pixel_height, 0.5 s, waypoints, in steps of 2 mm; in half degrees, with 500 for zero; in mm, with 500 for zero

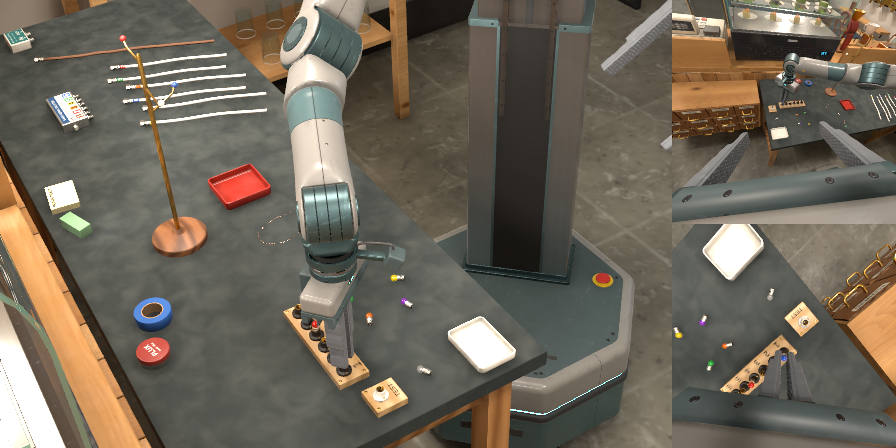R -71 1051 982, 0 100 0, -36 0 -93, 10. L 325 692 1038, -73 68 -9, -35 -26 90, 128. Camera 1898, -5 64 77, 100 8 0

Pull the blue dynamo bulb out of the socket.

R340353424499430500497 L642102603500500500500
